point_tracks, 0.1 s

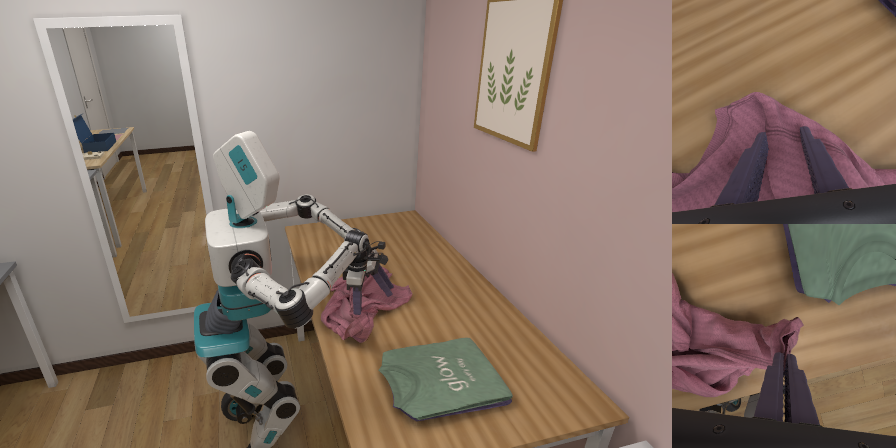R 72 287 1428, 3 90 43, -20 42 -88, 3. L 217 267 1736, 54 80 26, -20 42 -88, 42. Base. Camera 1050, -3 -90 -43
0: (356.2, 278.2, 1.377)
1: (357.1, 306.6, 1.439)
2: (356.0, 310.8, 1.418)
10: (373.1, 265.8, 1.704)
11: (387.7, 293.0, 1.708)
12: (389.1, 284.4, 1.763)
base: (0.000, 0.000, 0.000)

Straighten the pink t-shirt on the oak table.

0: (356.1, 278.3, 1.377)
1: (357.0, 306.9, 1.437)
2: (356.1, 310.7, 1.419)
10: (373.4, 267.8, 1.712)
11: (387.2, 295.4, 1.712)
12: (389.8, 286.9, 1.766)
